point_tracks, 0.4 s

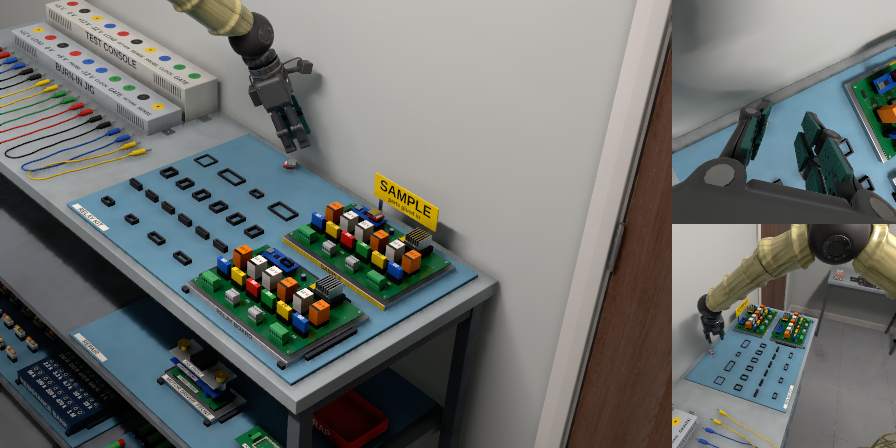R -81 -178 2121, 35 78 52, 2 55 -84, 42. Base. Camera 1147, 6 -83 -56
0: (272.2, 83.7, 2.059)
1: (295.1, 127.2, 2.147)
2: (294.7, 141.8, 2.095)
base: (0.000, 0.000, 0.000)

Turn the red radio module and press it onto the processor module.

0: (271.6, 81.2, 2.096)
1: (297.7, 125.2, 2.178)
2: (293.3, 139.2, 2.126)
base: (0.000, 0.000, 0.001)
